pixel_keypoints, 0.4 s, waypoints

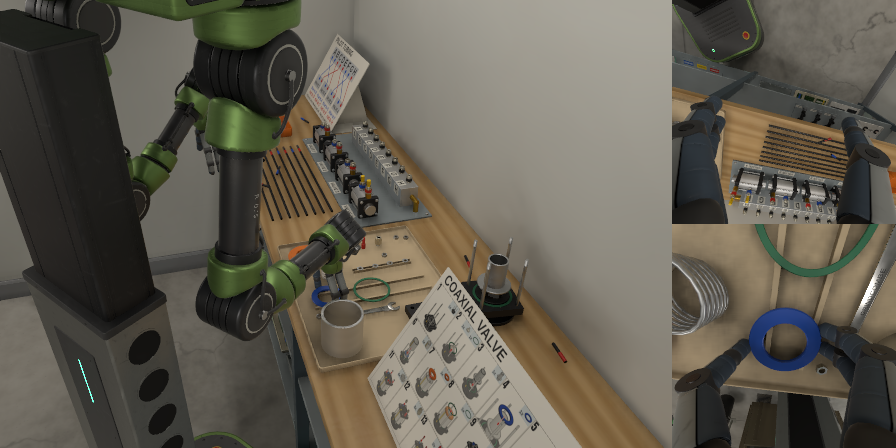R -21 170 1375, 0 83 55, 52 47 -71, 73, tips 0 -45 145, 12 45 147, -12 45 147. L -345 -181 1520, -1 83 55, -46 -49 74, 126, tips 0 75 145, 12 -74 147, -12 -74 147. Base. Camera 1780, 1 -83 -55

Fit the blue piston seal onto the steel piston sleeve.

R493513482486561479501587487t500511499i500489499m500489499 L366336500 B500500500
